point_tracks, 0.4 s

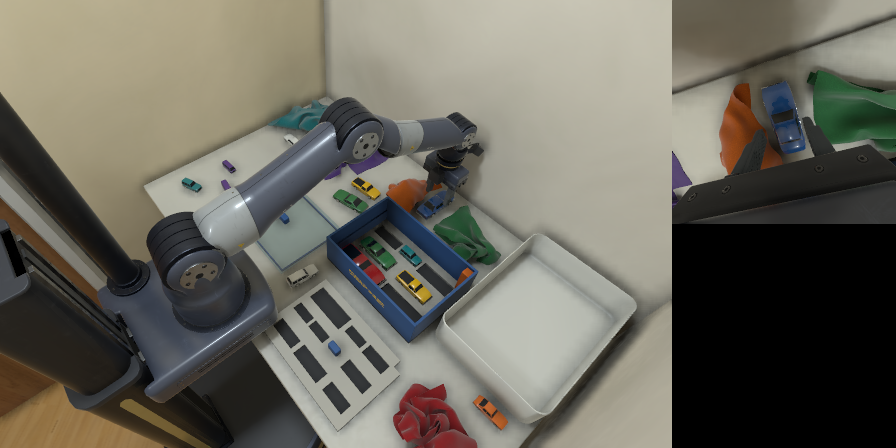R 288 -85 1111, 1 60 80, 63 62 -47, 54. Base. Camera 1690, -1 -60 -80
0: (446.8, 162.0, 1.015)
1: (427.7, 185.4, 1.129)
2: (447.4, 200.7, 1.094)
base: (0.000, 0.000, 0.000)

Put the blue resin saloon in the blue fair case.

0: (446.2, 164.5, 1.021)
1: (427.4, 187.8, 1.133)
2: (447.0, 203.0, 1.098)
